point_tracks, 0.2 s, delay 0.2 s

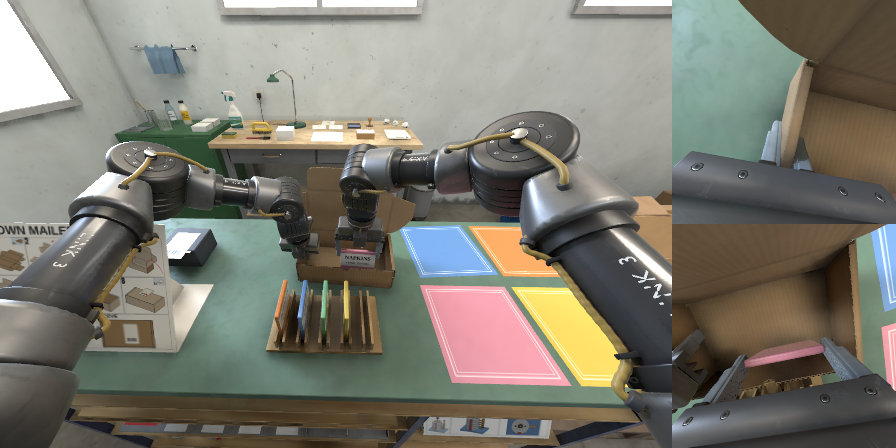R 64 83 649, 1 72 69, 99 6 -8, 99. L -101 103 741, 3 51 86, 100 6 -7, 9. Base. Head 6 38. Camera 561, 0 -79 -62
0: (359.7, 221.5, 0.566)
1: (336.6, 250.2, 0.654)
2: (377.9, 253.1, 0.644)
10: (298.2, 237.7, 0.638)
11: (308.6, 254.6, 0.740)
12: (299.9, 254.0, 0.742)
base: (0.000, 0.000, 0.000)
head: (0.104, 0.664)

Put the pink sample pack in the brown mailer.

0: (358.8, 224.8, 0.589)
1: (338.6, 247.1, 0.690)
2: (375.1, 249.5, 0.680)
10: (298.2, 239.6, 0.639)
11: (307.1, 255.2, 0.743)
12: (301.2, 254.7, 0.745)
